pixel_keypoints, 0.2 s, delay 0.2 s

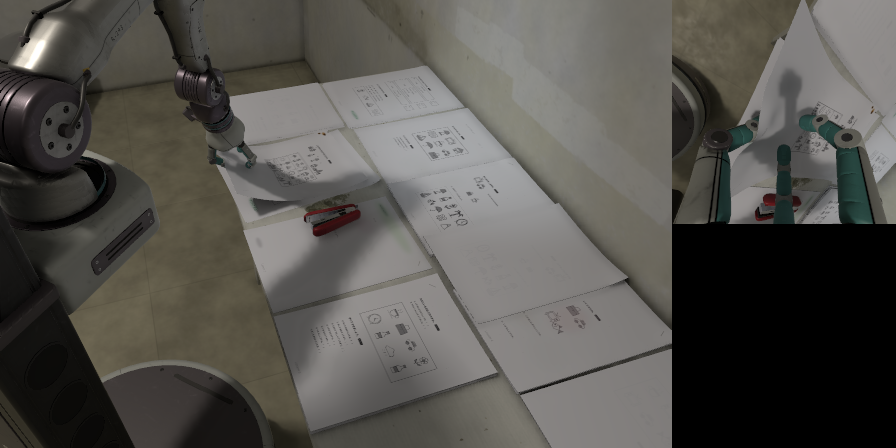R -197 -133 1173, 13 44 89, 88 -46 10, 35, tips 0 -24 123, 21 12 123, -21 12 123. Camera 776, 0 -73 -69

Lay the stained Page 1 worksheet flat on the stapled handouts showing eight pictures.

R385344499393406498412392498t500504500i497498500m503498500
